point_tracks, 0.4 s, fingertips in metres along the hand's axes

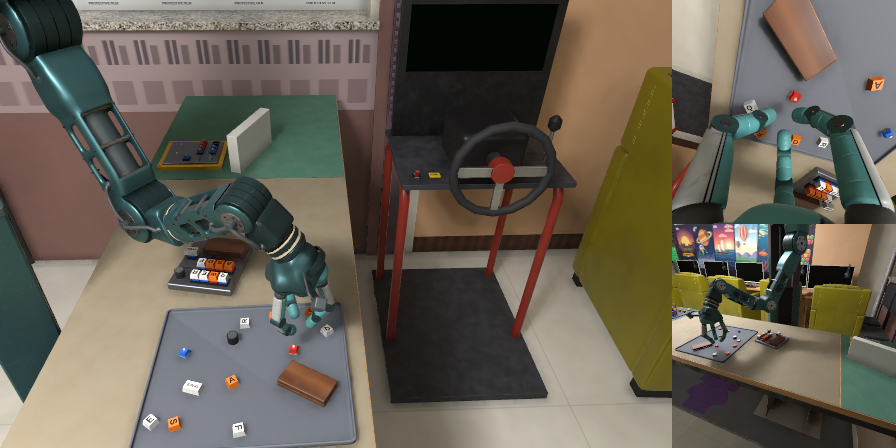R -64 163 855, -1 81 59, -100 -6 6, 23, tips 0 -20 153, 17 10 153, -18 10 153. Base. Camera 1495, 1 -81 -58
0: (295.2, 265.5, 0.784)
1: (310.3, 319.6, 0.854)
2: (285.1, 317.8, 0.857)
3 thumb: (0.000, -0.020, 0.153)
4 index: (0.017, 0.010, 0.153)
5 middle: (-0.018, 0.010, 0.153)
base: (0.000, 0.000, 0.000)

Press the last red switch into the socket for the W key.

0: (295.3, 283.3, 0.779)
1: (311.1, 337.1, 0.848)
2: (285.5, 334.6, 0.852)
5 middle: (-0.017, 0.010, 0.153)
